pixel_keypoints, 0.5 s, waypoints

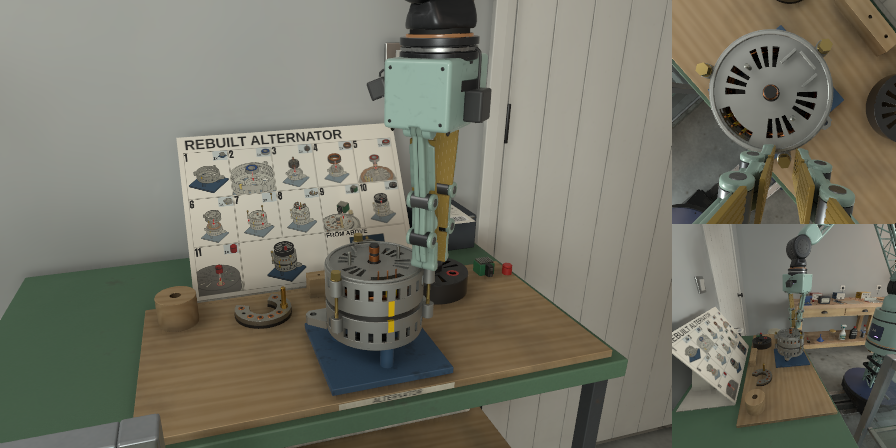R 124 30 713, 2 93 36, 55 -31 77, 22. Camera 470, -2 -93 -36

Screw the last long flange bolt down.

R597399501600543493587522507
